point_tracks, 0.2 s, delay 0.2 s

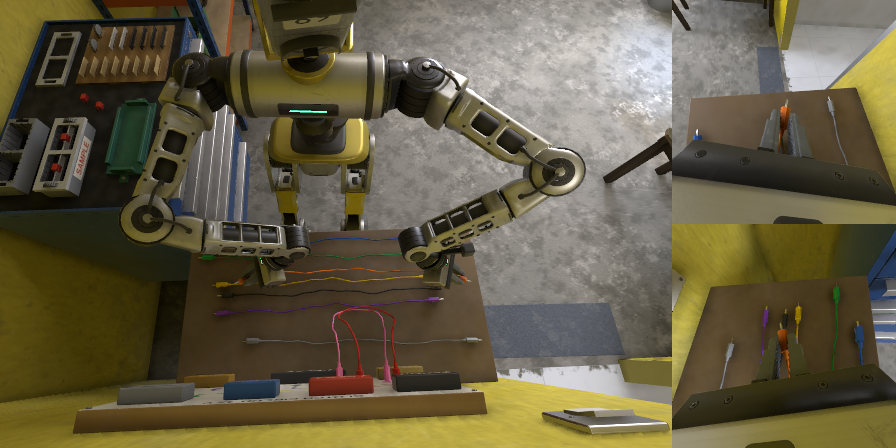R -229 140 857, -66 48 58, -30 -88 38, 12. L 310 134 841, 68 43 60, -27 90 -34, 12. Base. Camera 952, 0 -36 -93
0: (272.4, 258.1, 0.787)
1: (247.8, 283.2, 0.850)
2: (245.3, 271.5, 0.863)
10: (433.7, 258.6, 0.769)
11: (456.4, 282.1, 0.835)
12: (458.3, 270.0, 0.846)
base: (0.000, 0.000, 0.000)

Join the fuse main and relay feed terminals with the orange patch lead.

0: (275.0, 253.3, 0.763)
1: (254.9, 287.5, 0.818)
2: (251.1, 280.9, 0.826)
10: (419.5, 254.2, 0.703)
11: (442.1, 285.8, 0.764)
12: (445.8, 278.3, 0.770)
